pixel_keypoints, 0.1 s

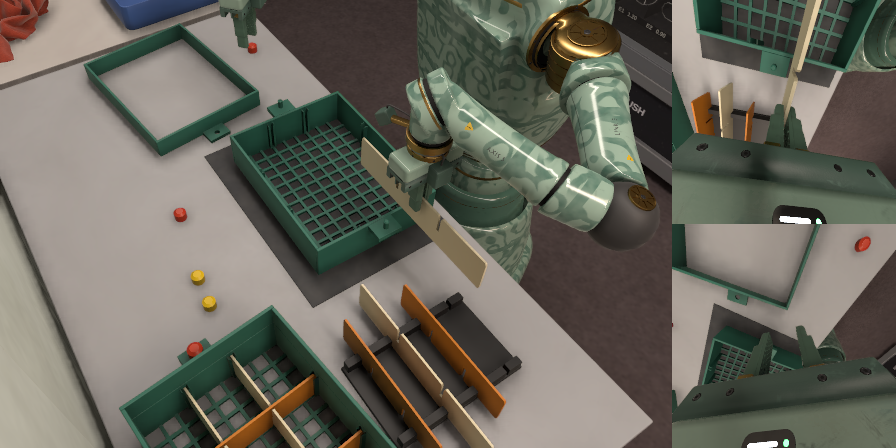R -182 -387 1259, 0 62 79, 29 -75 59, 34. L 135 -37 1007, -1 63 78, 84 -42 35, 3. Base. Camera 935, 0 -62 -79

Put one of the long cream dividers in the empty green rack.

R391136526392219526406198524 L571359535568434531559440533 B500500500
